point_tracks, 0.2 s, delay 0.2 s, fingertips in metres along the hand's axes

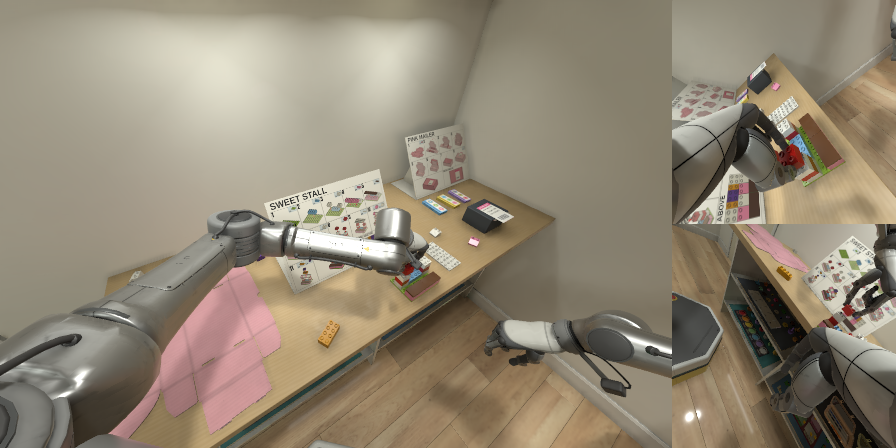R 421 337 582, 1 77 64, -89 -28 36, 22, tips 14 24 134, 17 77 136, 7 47 80, -11 43 71. L 215 125 692, -6 72 70, -83 35 -43, 13, tips 15 -30 134, 19 -71 135, 7 -48 68, -11 -46 60. Base. Head 9 40. Camera 642, 0 -77 -64
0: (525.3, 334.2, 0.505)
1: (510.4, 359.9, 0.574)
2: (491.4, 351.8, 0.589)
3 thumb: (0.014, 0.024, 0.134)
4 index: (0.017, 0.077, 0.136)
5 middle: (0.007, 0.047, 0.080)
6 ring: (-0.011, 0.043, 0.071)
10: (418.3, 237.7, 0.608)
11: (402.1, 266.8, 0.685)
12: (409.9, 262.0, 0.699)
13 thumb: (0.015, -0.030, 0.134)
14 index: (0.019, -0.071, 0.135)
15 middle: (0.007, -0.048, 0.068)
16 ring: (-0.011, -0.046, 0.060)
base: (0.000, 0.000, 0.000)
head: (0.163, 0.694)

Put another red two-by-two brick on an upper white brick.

0: (525.2, 334.2, 0.505)
1: (510.4, 359.9, 0.575)
2: (491.4, 351.9, 0.589)
4 index: (0.016, 0.078, 0.136)
6 ring: (-0.011, 0.043, 0.072)
10: (415.5, 240.4, 0.613)
11: (401.9, 268.0, 0.693)
12: (406.3, 264.8, 0.702)
13 thumb: (0.026, -0.059, 0.124)
14 index: (0.021, -0.043, 0.125)
16 ring: (-0.011, -0.045, 0.061)
